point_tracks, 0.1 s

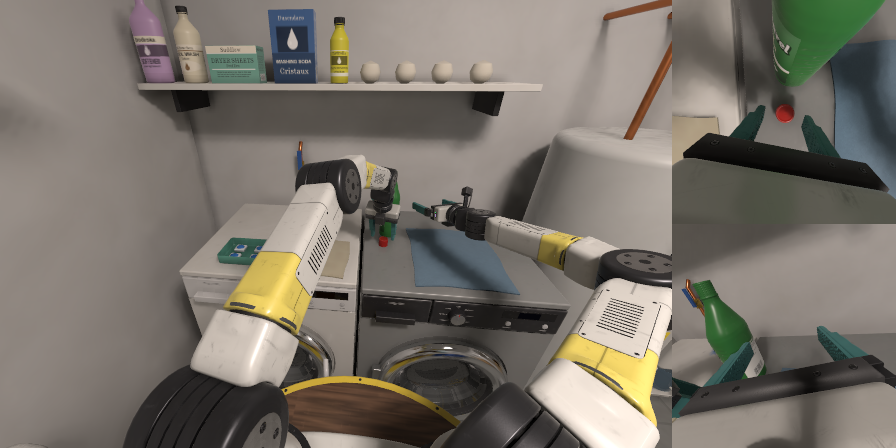R 350 -73 1013, -21 -29 93, 98 -11 19, 110. L 176 38 1021, 13 67 73, 92 18 -34, 64. Camera 579, 0 -88 -48
0: (448.7, 211.3, 0.901)
1: (413.1, 205.1, 1.000)
2: (445.0, 201.7, 1.025)
10: (381.8, 210.6, 0.934)
11: (393.1, 235.5, 1.007)
12: (371.0, 231.1, 1.035)

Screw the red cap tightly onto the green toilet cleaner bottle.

0: (448.7, 211.3, 0.901)
1: (413.1, 205.0, 1.000)
2: (444.9, 201.7, 1.025)
10: (382.1, 216.1, 0.952)
11: (393.3, 240.1, 1.025)
12: (371.6, 235.6, 1.053)
